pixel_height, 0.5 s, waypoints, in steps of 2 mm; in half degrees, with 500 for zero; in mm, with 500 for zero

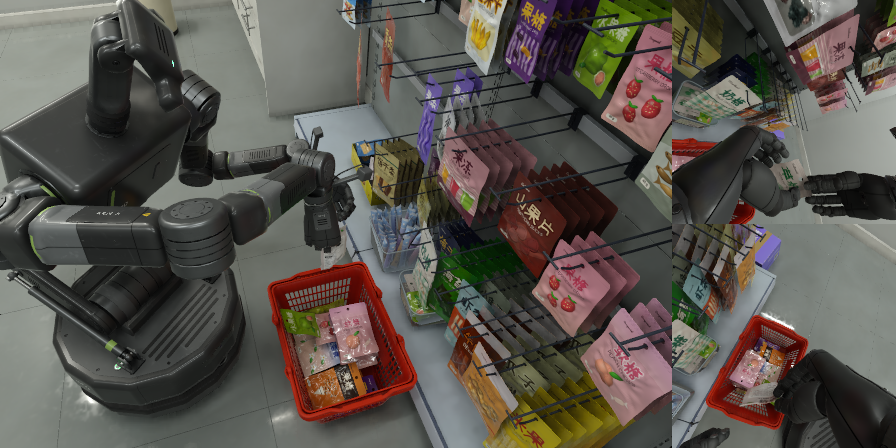R -5 778 703, 3 85 52, 15 51 -85, 0, tips 11 36 125, 21 49 125, 3 50 126, -12 47 122, -27 49 110. L 2 780 808, -4 -10 -99, -94 -34 8, 43, tips 15 -17 124, 21 -76 126, 4 -76 125, -13 -76 122, -28 -78 109. Camera 1370, 1 72 69, 100 -1 0

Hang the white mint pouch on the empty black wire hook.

R329236296495505505500t505514496i500492497m500494497r500500500l500501500 L332207293496498499501t501500500i500500500m500500500r500501500l500501500
